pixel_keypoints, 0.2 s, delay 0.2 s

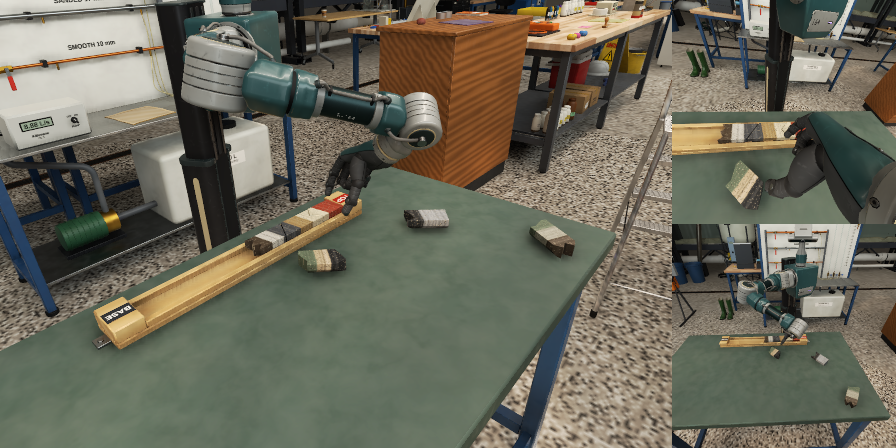R 3 -49 870, -41 87 29, -38 -45 81, 49, tips 15 3 124, 15 90 125, 6 44 74, -10 40 66, -22 39 59. Base. Camera 504, -3 -87 -49

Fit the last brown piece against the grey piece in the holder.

R556374474538473488530448499t500500500i500500500m500500500r500500500l501501500 B500500500
